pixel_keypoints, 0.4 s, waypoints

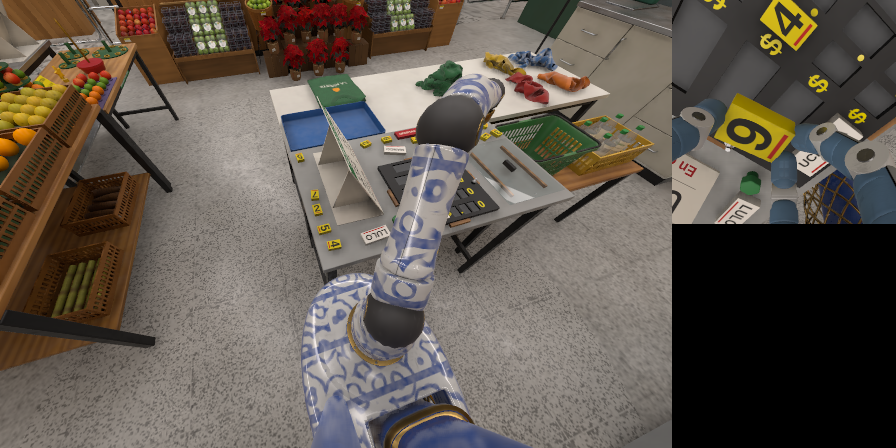R 354 -168 757, -8 60 79, 45 73 -51, 35, tips 0 -49 148, 11 7 149, -12 7 149. Base. Camera 669, 0 -55 -84

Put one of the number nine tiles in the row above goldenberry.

R642406559620441549626453558t500506500i498497498m502496498 B500500500
